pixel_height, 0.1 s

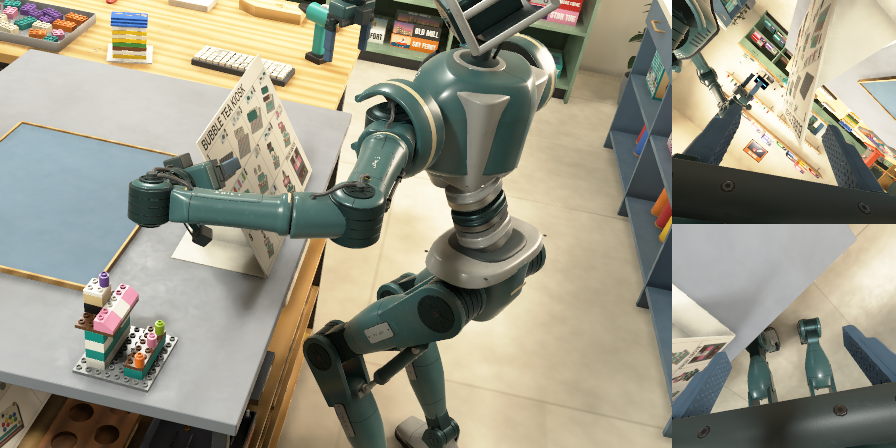R 119 730 1771, 0 100 0, 67 0 74, 110. L -117 724 1169, 31 26 91, -86 49 15, 80. Base. Camera 979, 7 57 82, 99 -13 0

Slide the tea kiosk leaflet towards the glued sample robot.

R345049249 L210171254500500500500
